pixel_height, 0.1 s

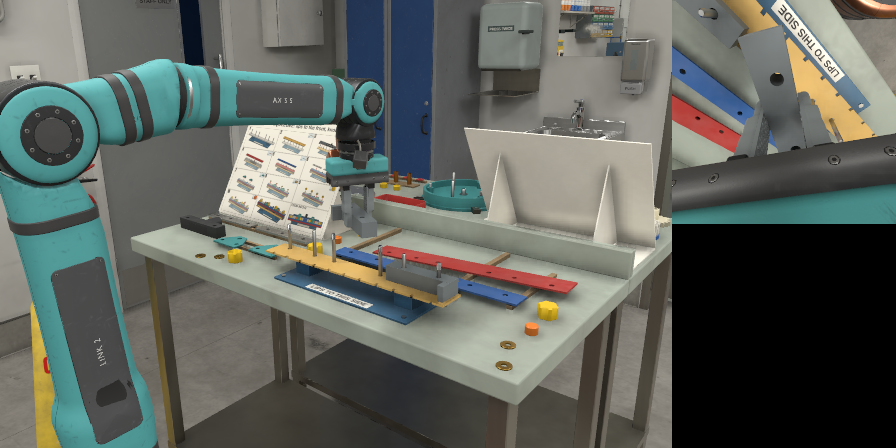R 34 331 1094, 0 100 0, -96 0 -27, 30. Base. Camera 477, -1 30 96, 100 3 0

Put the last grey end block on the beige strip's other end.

R327212145501468500471 B500500500
